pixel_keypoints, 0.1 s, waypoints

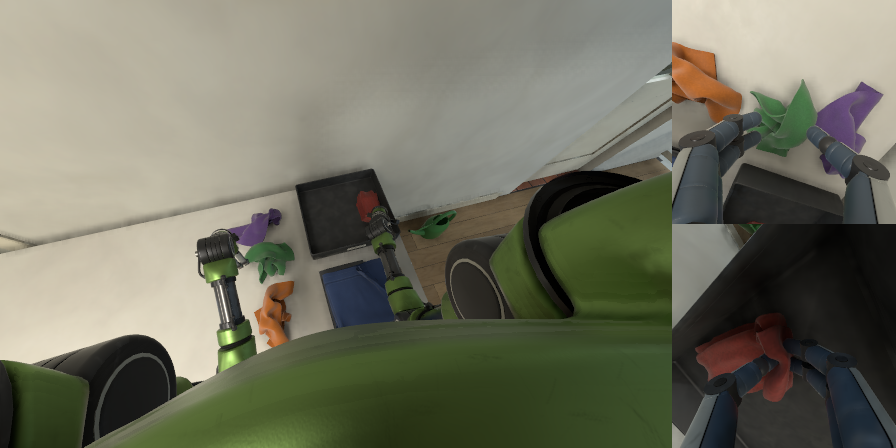R 180 -13 1026, 6 14 99, -20 97 -13, 1, tips 0 -11 145, 12 7 146, -12 8 146. L -349 112 807, 0 44 90, -56 -74 36, 48, tips 0 33 146, 12 -32 147, -12 -32 147. Base. Camera 955, 0 -44 -90

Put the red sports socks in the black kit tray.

R541489500538493500538497501t500523487i500483491m500481491 L388527500399532503408558498t500500500i500500500m500500500 B500499500
